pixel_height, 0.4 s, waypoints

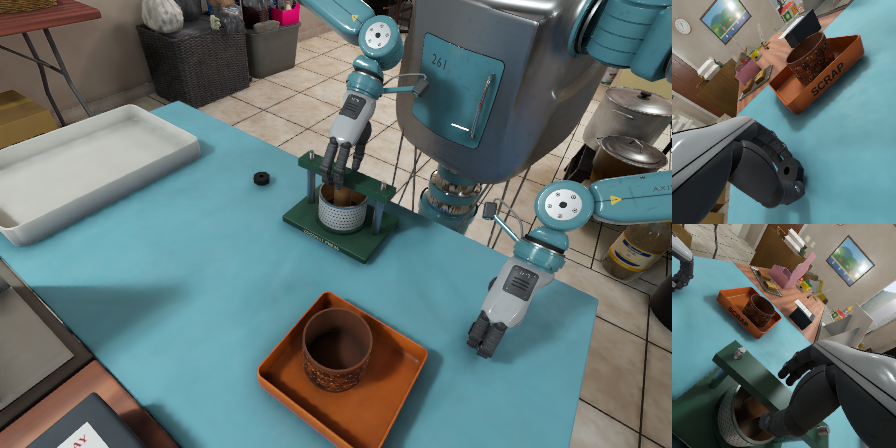R 42 386 545, -1 100 0, -54 0 -84, 52, tips 16 13 124, 22 80 126, 4 80 126. L 258 497 291, 0 100 0, 55 0 84, 30, tips 16 -22 124, 21 -68 125, 4 -67 126. Base. Camera 517, 4 69 72, 100 -6 0

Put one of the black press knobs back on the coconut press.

R325141177500504500501t500500500i500499500m500500500 L499303099500500500485t500485497i500508498m500506498 B500500500
